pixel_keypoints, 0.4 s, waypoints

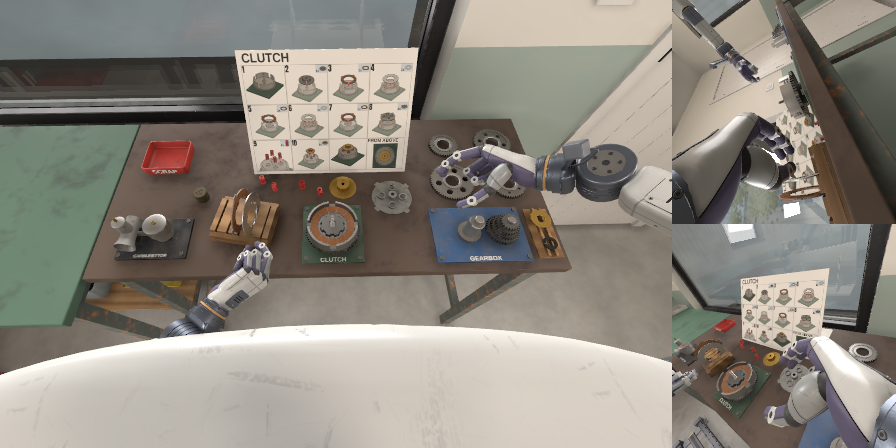R 230 -73 595, -74 49 46, -28 -85 45, 65, tips 15 7 125, 24 87 126, 6 87 126, -10 40 66, -21 39 60. L -183 57 681, -4 -80 60, -97 17 16, 9, tips 15 -35 124, 24 -59 126, 6 -59 125, -10 -40 66, -21 -39 59. Base. Head -1 62. Camera 691, 0 -47 -88

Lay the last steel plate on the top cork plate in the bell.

R679387499627471497606417501t500500500i500500500m500501500r500500500l500500500 L399595529400521517415520524t500500500i500499499m500500500l501500500 B500500500
